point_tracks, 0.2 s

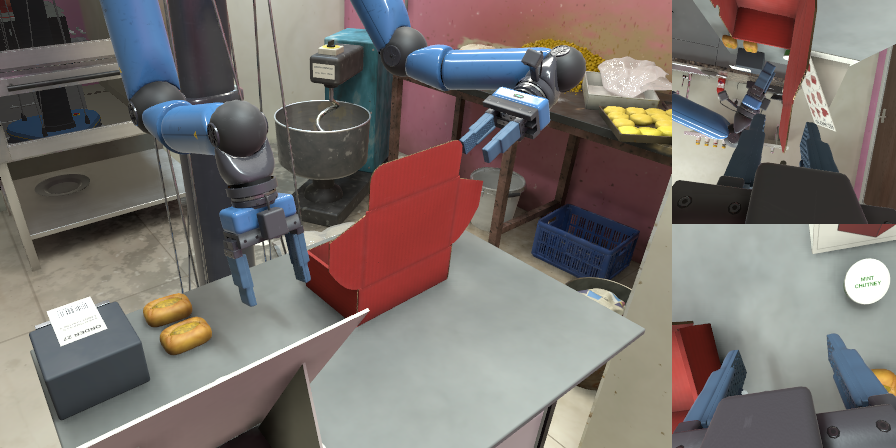R -86 86 770, 19 94 27, -79 31 -53, 80. L 231 -124 873, -72 64 -27, 61 40 -68, 36. Base. Camera 604, 0 -87 -50
0: (255.2, 202.8, 0.738)
1: (303.4, 270.5, 0.797)
2: (243.8, 296.4, 0.744)
10: (523.9, 103.1, 0.905)
11: (491.7, 151.8, 0.853)
12: (464.2, 141.3, 0.892)
base: (0.000, 0.000, 0.000)

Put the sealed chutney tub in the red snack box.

0: (229.8, 228.9, 0.705)
1: (281.7, 297.9, 0.763)
2: (217.6, 326.7, 0.710)
10: (524.2, 103.3, 0.904)
11: (491.9, 152.1, 0.853)
12: (464.4, 141.6, 0.892)
